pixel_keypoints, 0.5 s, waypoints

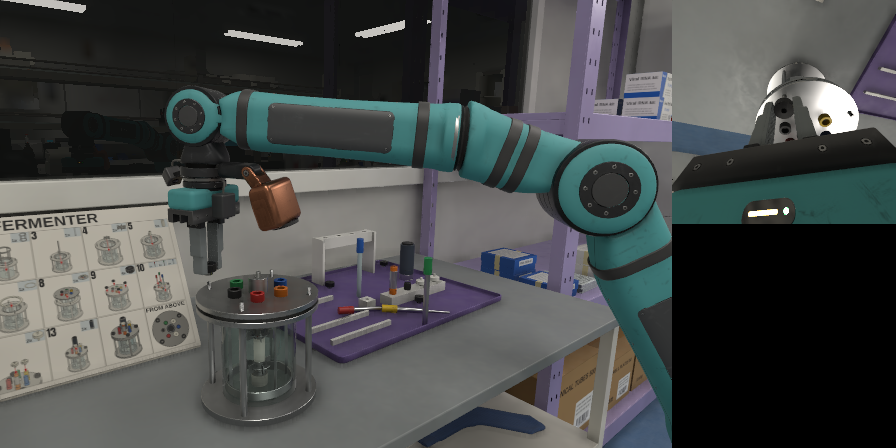R -201 62 717, -2 98 19, 41 -17 90, 24. Base. Camera 1212, 2 -98 -19

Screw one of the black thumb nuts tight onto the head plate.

R369445502368560517377556487
